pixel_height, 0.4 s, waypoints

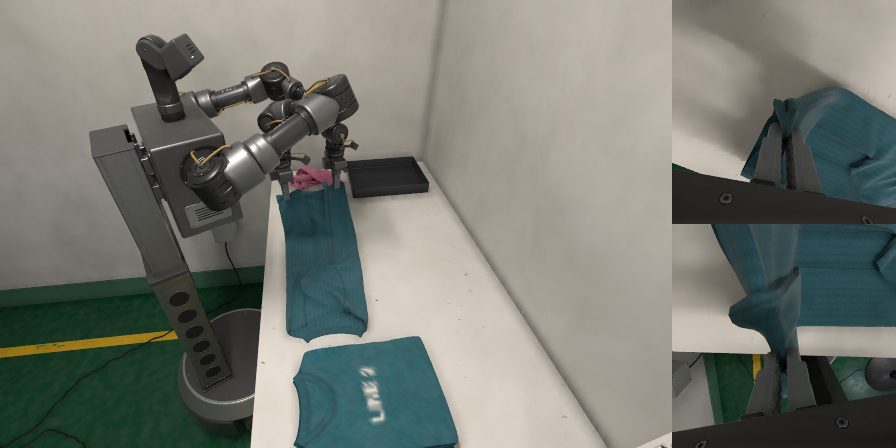R -198 674 1037, 0 100 0, 36 0 -93, 8. L -18 683 1120, 0 100 0, 35 0 -94, 7. Base. Camera 875, -2 61 79, 100 3 0

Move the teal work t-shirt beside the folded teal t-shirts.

R285194201500498500498 L334182193500497500499 B500500484
